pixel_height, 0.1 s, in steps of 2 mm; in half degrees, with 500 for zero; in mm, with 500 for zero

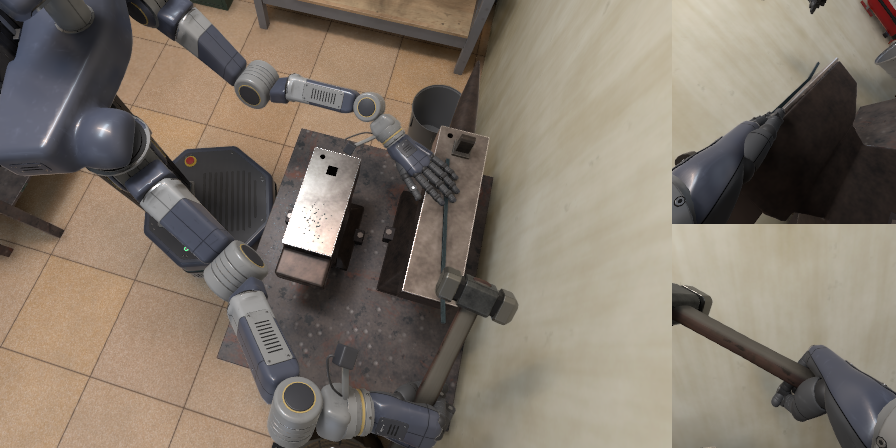R 168 646 -42, 67 63 40, 71 -39 -58, 0, tips 12 48 116, 21 26 113, 6 38 71, -10 35 66, -23 37 64. L 208 882 389, 40 82 -41, -50 57 65, 30, tips 56 -104 75, 27 -143 97, 4 -153 102, -18 -144 98, -40 -123 85. Camera 1646, 0 95 32, 100 0 0

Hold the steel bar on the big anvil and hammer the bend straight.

R444385501504500500500t506509497i502490492m501501497r501503495l502501496 L414195366504500510485t500500500i497500498m502513513r500503503l502509509
